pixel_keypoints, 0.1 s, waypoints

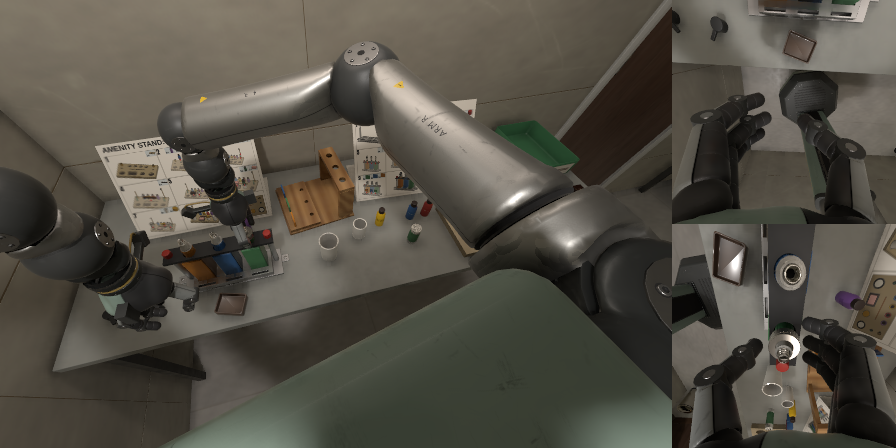R -233 21 673, 0 58 82, -37 -76 54, 47, tips 0 -35 145, 23 29 146, 0 30 146, -23 29 146. L -301 156 490, -1 57 82, 97 -18 13, 30, tips 0 25 145, 23 -30 147, 0 -22 147, -23 -30 146. Base. Head -26 55. Camera 743, 0 -57 -82

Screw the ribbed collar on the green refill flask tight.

R392466500410525504405498497t500502500i500500500m500501500r500500500 L297587501352620500321629499t500500499i500500500m500499500r500500500 B500500500 E502500
